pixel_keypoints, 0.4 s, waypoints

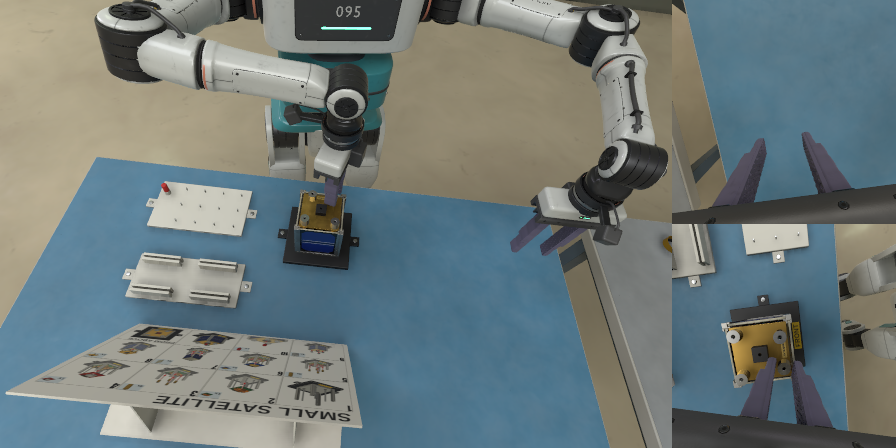R -5 -63 747, -8 51 86, 35 -79 50, 23. L 399 46 728, -8 51 86, -99 -11 -3, 52. Base. Camera 1603, 8 -51 -86

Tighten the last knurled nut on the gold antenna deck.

R502396500495459508498448493 L729485502675528501710534501 B500500500
